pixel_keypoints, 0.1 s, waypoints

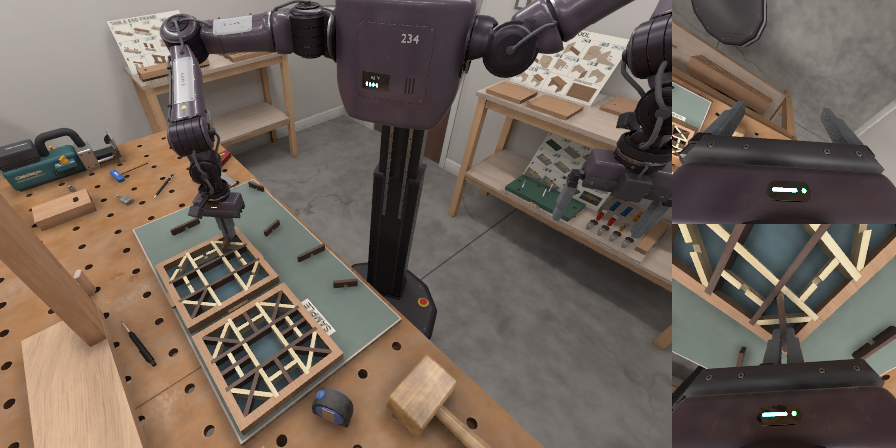R -287 22 927, 4 73 68, -99 -5 12, 7. L 450 -6 597, 2 73 68, 92 25 -29, 110. Base. Camera 702, -2 -73 -68

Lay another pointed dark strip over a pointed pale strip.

R381459501396512501390511500 L798405500802508500717480500 B500500500
